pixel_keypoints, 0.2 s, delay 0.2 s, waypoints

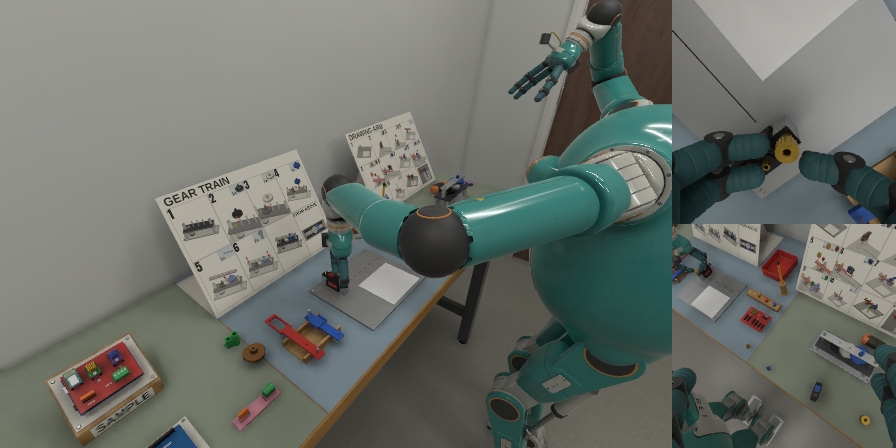R 528 -358 945, -61 70 37, 6 -43 90, 126, tips 0 -75 146, 12 74 147, -12 74 147. L 13 133 831, 3 86 51, 12 50 -85, 20, tips 0 18 129, 12 -18 131, -12 -20 131. Base. Camera 589, -2 -86 -51

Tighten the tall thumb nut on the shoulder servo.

R726248500701309500678302500 L503519499505587503503574495t500496500i500505499m500501499 B500500501
